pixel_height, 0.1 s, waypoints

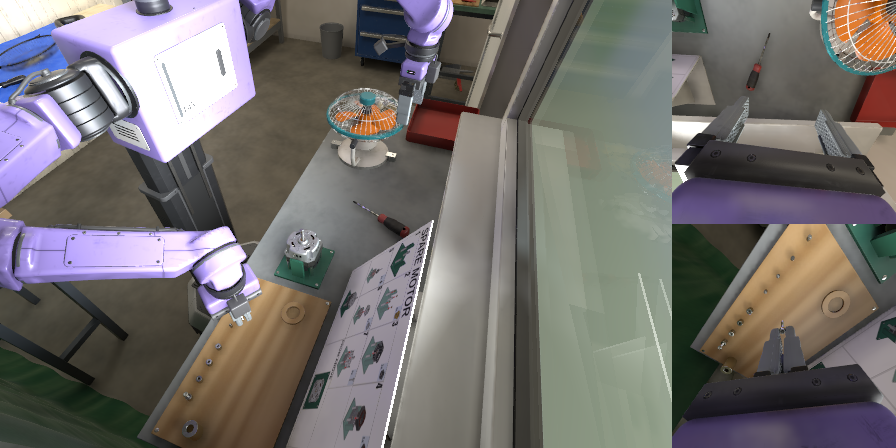R -184 642 306, 0 100 0, 82 0 57, 8. L 183 445 749, 0 100 0, 46 0 89, 94. Base. Camera 755, 1 76 65, 100 -1 0

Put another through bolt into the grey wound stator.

R263289132500498500492 L409107311 B500500500
